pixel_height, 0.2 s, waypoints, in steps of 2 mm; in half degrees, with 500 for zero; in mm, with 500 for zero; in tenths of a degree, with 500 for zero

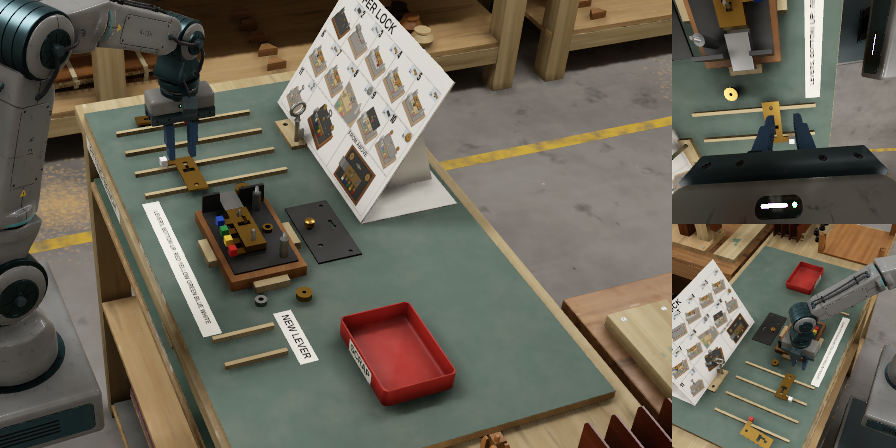R -205 1111 1625, 0 100 0, -92 0 -39, 26. Base. Camera 2104, 4 61 79, 100 -6 0

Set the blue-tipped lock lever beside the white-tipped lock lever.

R194165496500500500500 B500500500
